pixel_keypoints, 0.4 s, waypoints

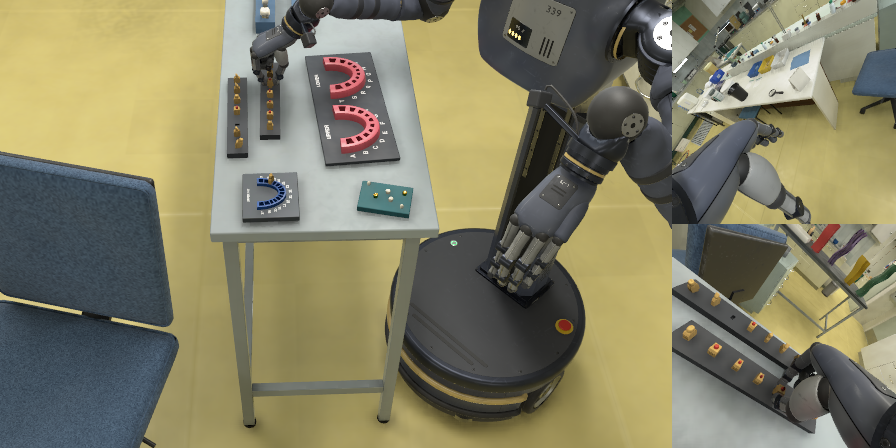R -150 -326 1806, -3 66 75, -100 3 -6, 2, tips 15 34 124, 16 58 125, 6 44 71, -10 40 63, -21 39 57. L 260 37 1103, -3 66 75, 73 -50 47, 96, tips 15 12 123, 21 -106 124, 4 -106 125, -13 -107 122, -28 -104 102. Base. Camera 1178, 3 -66 -75

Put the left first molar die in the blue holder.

R431213496436279496430280496t501507498i502493497m500500495r500500495l500501496 L705449500 B500500500
